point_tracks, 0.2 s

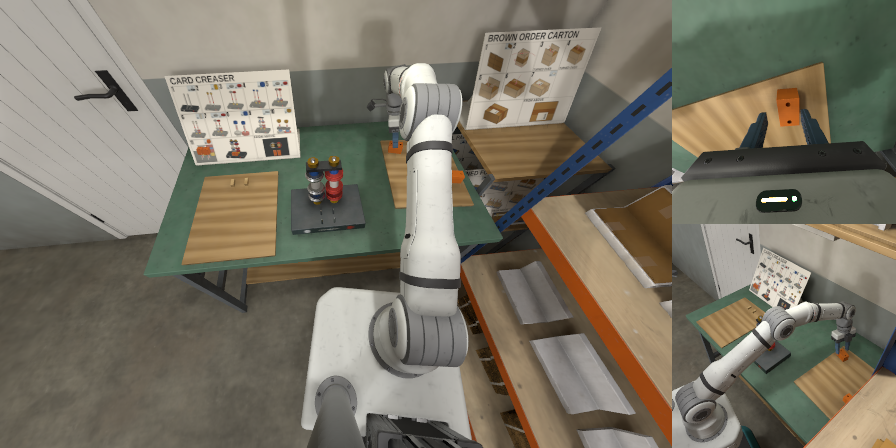R 237 -333 888, 21 55 81, 17 -83 53, 47. Base. Camera 646, 0 -53 -85
0: (395.0, 110.0, 0.791)
1: (394.4, 144.6, 0.870)
2: (395.0, 133.8, 0.906)
base: (0.000, 0.000, 0.000)

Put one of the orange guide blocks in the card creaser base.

0: (395.7, 110.3, 0.796)
1: (395.1, 144.7, 0.876)
2: (395.6, 133.9, 0.911)
